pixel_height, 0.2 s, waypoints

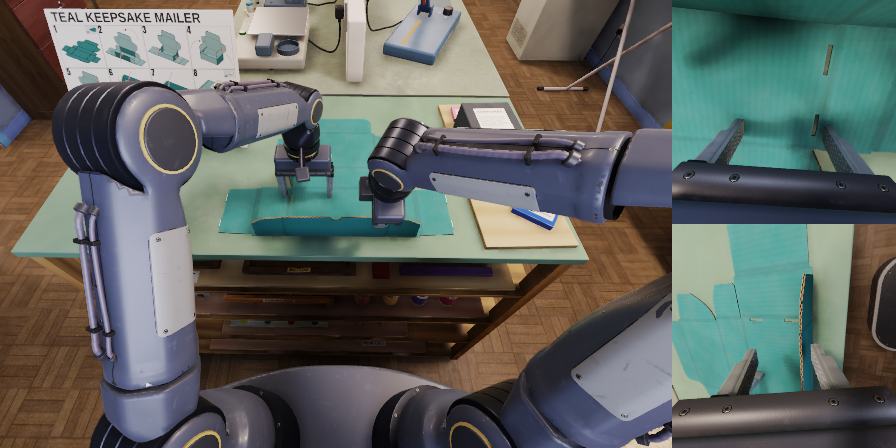R 83 485 390, 1 92 39, -1 39 -92, 61. L -66 562 491, 0 100 0, -100 0 1, 91. Base. Head 0 54. Camera 576, 0 81 58, 100 0 0

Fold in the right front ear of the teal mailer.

R392216100482500500516 L306193008500500500501 B500500500
